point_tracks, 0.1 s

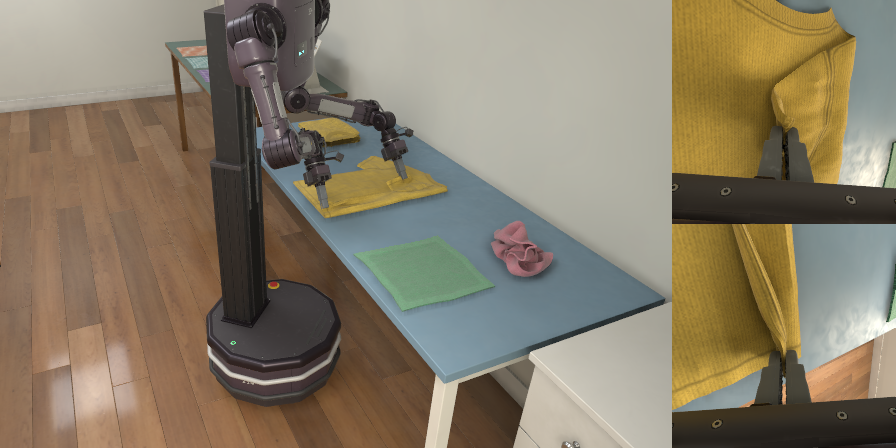R -37 -62 1848, 22 97 -3, 36 -11 -93, 3. L 242 -172 2048, 33 94 1, 33 -11 -94, 3. Base. Camera 1686, 2 -87 -50
0: (315.4, 167.7, 1.852)
1: (322.3, 204.2, 1.858)
2: (324.8, 203.2, 1.837)
10: (391.4, 143.3, 2.047)
11: (403.8, 174.4, 2.037)
12: (400.9, 175.6, 2.058)
base: (0.000, 0.000, 0.000)

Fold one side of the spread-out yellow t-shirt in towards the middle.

0: (315.1, 168.0, 1.852)
1: (322.2, 204.5, 1.857)
2: (324.3, 203.6, 1.838)
10: (391.4, 143.8, 2.046)
11: (403.9, 174.8, 2.035)
12: (400.8, 176.1, 2.059)
